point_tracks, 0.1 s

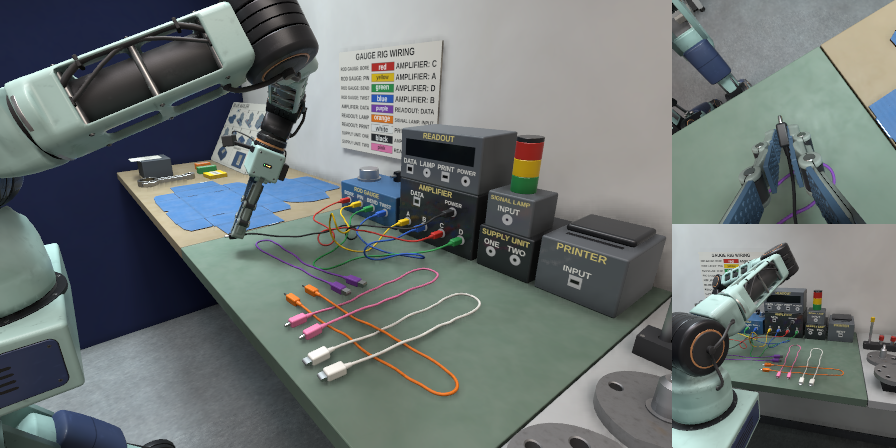R -209 7 848, -38 90 19, -31 -32 89, 12. Base. Camera 355, -3 -94 -35
0: (257.7, 174.9, 0.825)
1: (239.3, 228.7, 0.834)
2: (237.9, 223.8, 0.862)
base: (0.000, 0.000, 0.000)

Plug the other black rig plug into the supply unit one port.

0: (265.1, 164.2, 0.804)
1: (244.9, 217.5, 0.824)
2: (245.3, 214.5, 0.843)
